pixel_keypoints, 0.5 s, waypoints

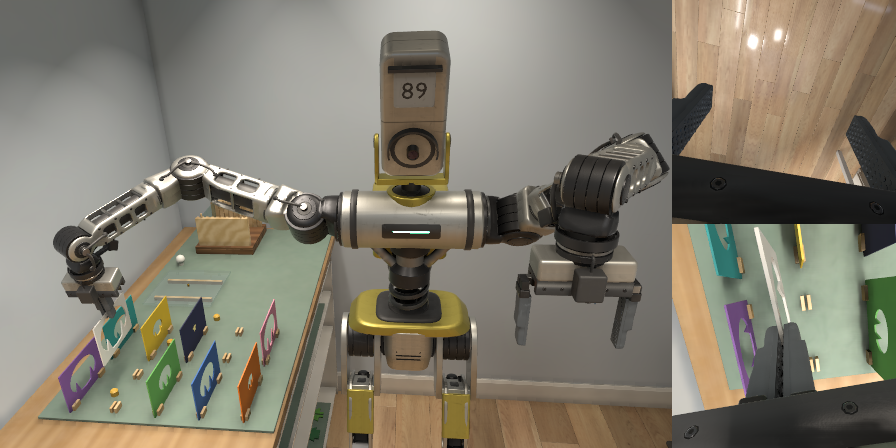R -517 199 1209, 6 76 64, 100 -1 -7, 2. L 303 144 692, 4 91 41, 99 1 -12, 110. Base. Camera 860, -4 -91 -41

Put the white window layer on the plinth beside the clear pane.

R251489609263541605268541607 L744542500 B500500500
